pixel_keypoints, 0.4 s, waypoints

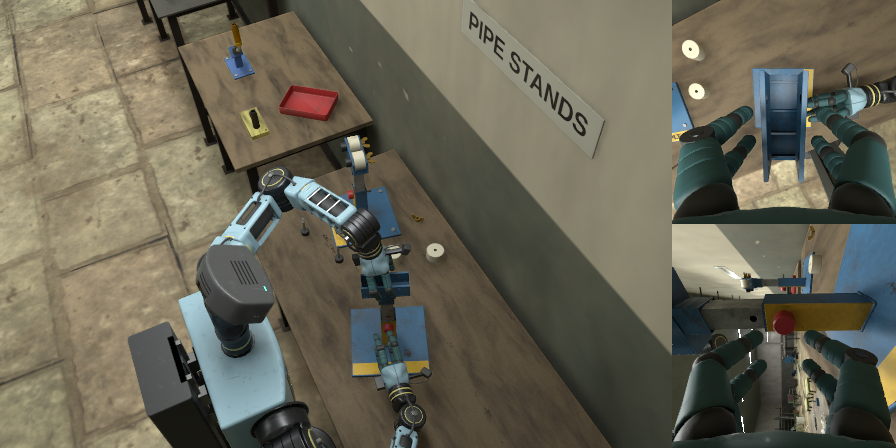R 125 311 1667, -24 -74 63, 8 64 77, 41, tips 18 -29 131, 19 28 131, -19 29 131, -19 -28 131. L 120 142 1571, 30 61 73, -1 77 -64, 65, tips 18 41 131, 19 -40 131, -19 -41 131, -19 40 131. Base. Camera 2375, -8 -63 -77

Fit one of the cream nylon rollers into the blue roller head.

R560736500546667502547683498t500500500i500500500m500500500r500500500 L542503485563576465561537478t500501500i500499500m500498500r500501500 B500500500
